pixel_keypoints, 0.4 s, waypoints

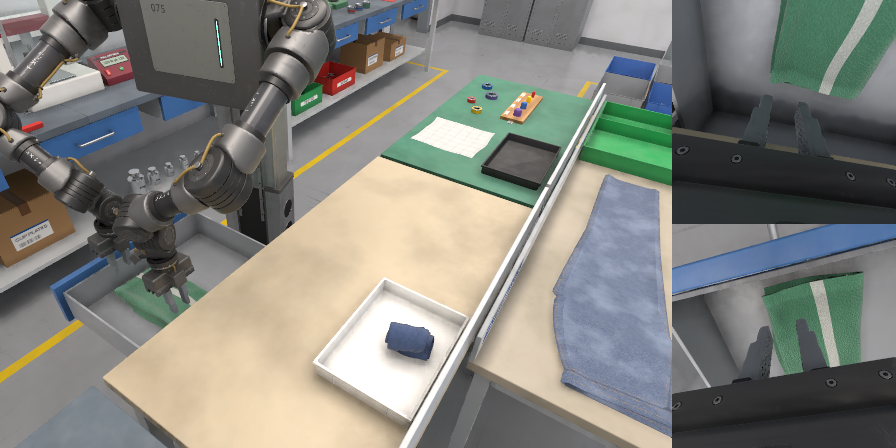R -592 109 1255, -9 77 64, 55 -49 67, 28. L -394 200 1149, 9 84 54, 55 -49 67, 27. Base. Camera 1692, 3 -79 -61

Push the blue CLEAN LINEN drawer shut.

R258460540269522524284509523 L335518448357570452343587451 B500500500
